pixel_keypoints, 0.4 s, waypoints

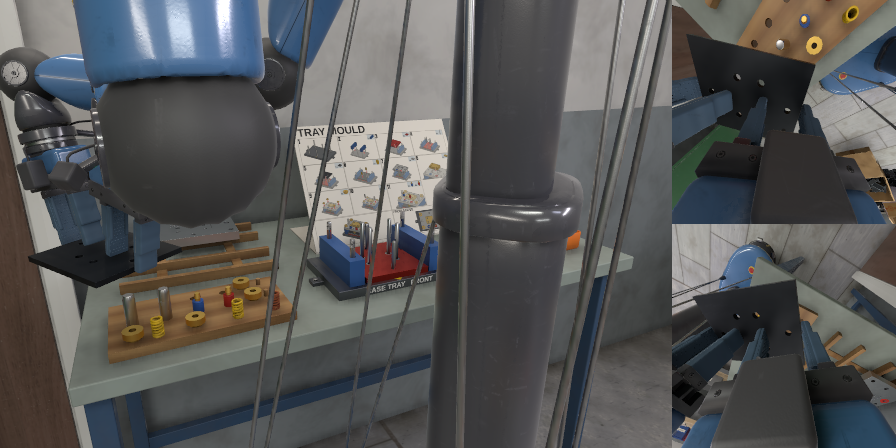R -366 17 659, 20 96 20, -84 6 55, 48. L -272 38 609, -17 90 41, 84 35 -41, 47. Base. Camera 384, -1 -95 -31

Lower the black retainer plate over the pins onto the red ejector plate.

R225394502265514501241519497 L296409505311549509281521504 B453441399
